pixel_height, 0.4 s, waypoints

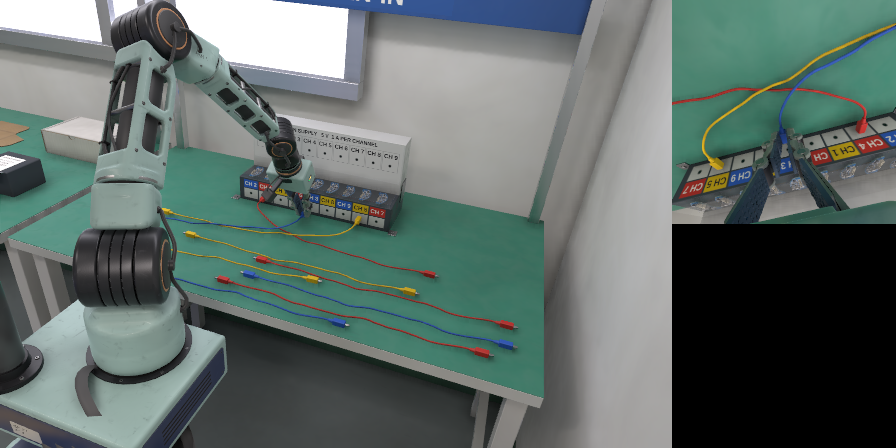R -49 629 1148, 17 87 47, -94 0 35, 11. Base. Camera 674, 3 50 86, 100 -6 0

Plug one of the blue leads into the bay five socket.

R304207045500499500489 B500500500
